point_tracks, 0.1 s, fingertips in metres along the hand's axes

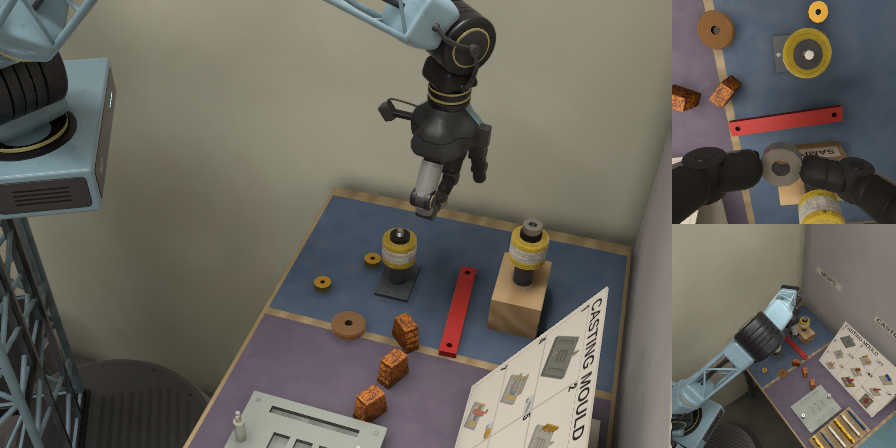R 158 -36 1236, 1 77 64, 47 -57 67, 24, tips 0 -27 158, 30 97 176, 0 21 159, -30 98 176. Camera 1842, -1 -77 -64
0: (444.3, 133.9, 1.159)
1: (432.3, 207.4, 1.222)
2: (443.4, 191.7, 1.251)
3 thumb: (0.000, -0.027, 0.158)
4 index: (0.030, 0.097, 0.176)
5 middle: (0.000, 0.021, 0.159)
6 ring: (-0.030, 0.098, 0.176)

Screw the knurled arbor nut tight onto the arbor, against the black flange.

0: (429.5, 142.8, 1.198)
1: (421.9, 211.1, 1.265)
2: (426.3, 200.3, 1.286)
3 thumb: (0.000, -0.018, 0.154)
4 index: (0.030, 0.098, 0.176)
5 middle: (0.000, 0.008, 0.154)
